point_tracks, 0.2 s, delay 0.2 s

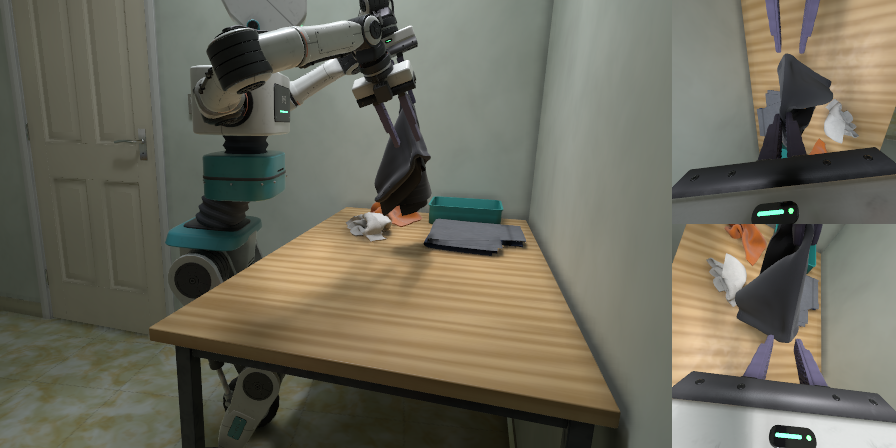R 164 -201 1040, 43 70 57, 89 -23 -40, 38. L 188 -318 1150, 35 92 14, -92 32 23, 8. Base. Camera 1120, 2 -98 -22
0: (386.6, 91.9, 0.971)
1: (393.6, 140.4, 1.051)
2: (417.5, 132.8, 1.028)
10: (392.3, 53.9, 1.132)
11: (402.6, 101.5, 1.153)
12: (413.1, 97.4, 1.146)
base: (0.000, 0.000, 0.000)

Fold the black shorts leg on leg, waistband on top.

0: (386.8, 90.7, 0.927)
1: (385.4, 138.6, 1.025)
2: (421.7, 130.1, 0.992)
10: (392.1, 53.6, 1.132)
11: (403.1, 101.0, 1.152)
12: (412.4, 97.3, 1.146)
